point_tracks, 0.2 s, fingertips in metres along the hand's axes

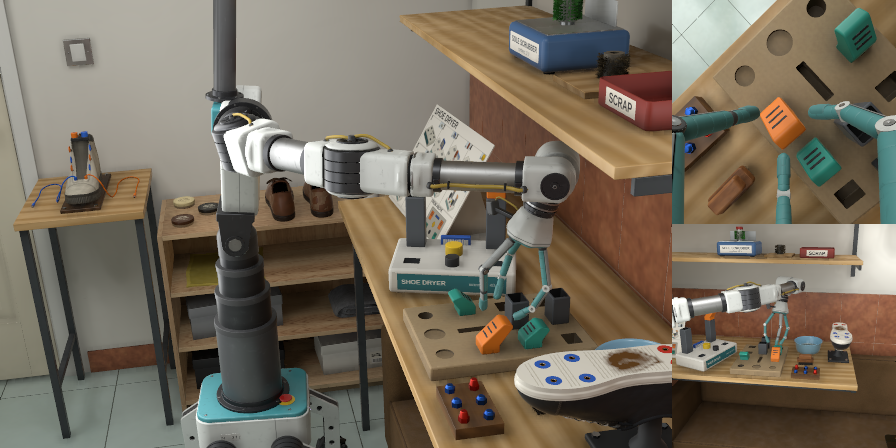R 308 151 1610, -25 86 44, 88 1 48, 60, tips 0 -36 199, 32 18 199, -32 18 199. Base. Camera 888, -5 -92 -38
0: (521.2, 249.2, 1.557)
1: (482.0, 303.9, 1.591)
2: (515.5, 302.6, 1.629)
3 thumb: (0.000, -0.036, 0.199)
4 index: (0.032, 0.018, 0.199)
5 middle: (-0.032, 0.018, 0.199)
base: (0.000, 0.000, 0.000)

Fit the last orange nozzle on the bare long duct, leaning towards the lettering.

0: (520.9, 263.6, 1.580)
1: (475.6, 313.6, 1.606)
2: (512.3, 323.7, 1.628)
3 thumb: (0.000, -0.036, 0.200)
